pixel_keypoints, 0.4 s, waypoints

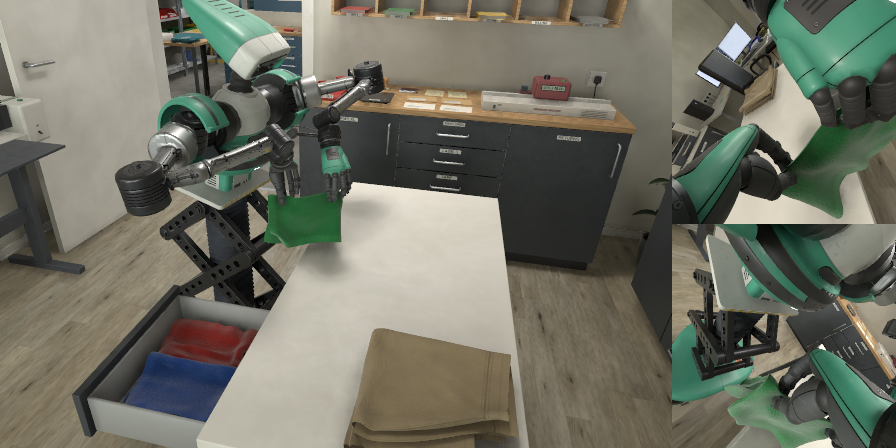R -149 -71 1356, 11 89 45, -16 -43 89, 4, tips 16 33 125, 19 53 125, 7 51 127, -13 48 122, -28 49 109. L -11 -78 1383, 8 88 47, -15 -45 88, 4, tips 16 -33 125, 22 -52 126, 9 -52 127, -12 -47 122, -27 -49 109. Base. Camera 1520, 2 -88 -47

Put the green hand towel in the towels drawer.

R438399500446462502445459497t503536484i501482492m498487493r500499500l500501500 L492398500495456497496459503t503463483i497518491m496512493r500501500l500500500 B490441375
